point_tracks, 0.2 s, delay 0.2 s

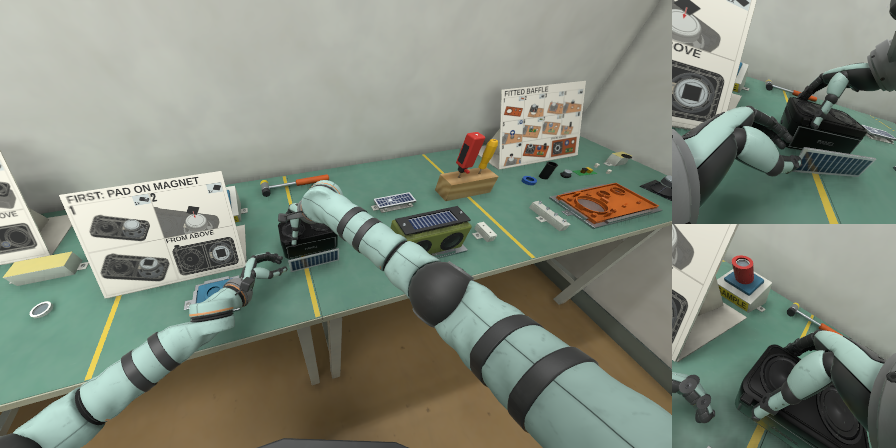R -124 18 688, -32 74 59, -30 -67 68, 80, tips 13 -8 104, 17 86 105, 3 85 106. L -143 104 640, 79 -2 62, 50 60 -62, 21, tips 12 -23 105, 18 -56 105, 3 -57 105. Base. Head 2 37. Camera 567, 0 -71 -70
0: (300.6, 194.4, 0.618)
1: (293.5, 242.6, 0.654)
2: (287.1, 217.7, 0.723)
3: (0.013, -0.008, 0.104)
4: (0.017, 0.086, 0.105)
5: (0.003, 0.085, 0.106)
10: (230.9, 269.9, 0.566)
11: (282.5, 269.1, 0.627)
12: (276.8, 257.9, 0.653)
13: (0.012, -0.023, 0.105)
14: (0.018, -0.056, 0.105)
15: (0.003, -0.057, 0.105)
base: (0.000, 0.000, 0.000)
head: (0.027, 0.644)

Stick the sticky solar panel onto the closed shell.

0: (300.6, 195.0, 0.619)
1: (293.1, 241.0, 0.661)
2: (287.6, 219.8, 0.719)
3: (0.011, 0.047, 0.099)
4: (0.016, 0.052, 0.107)
5: (0.004, 0.064, 0.105)
10: (232.7, 269.8, 0.568)
11: (284.0, 269.1, 0.629)
12: (278.2, 257.9, 0.654)
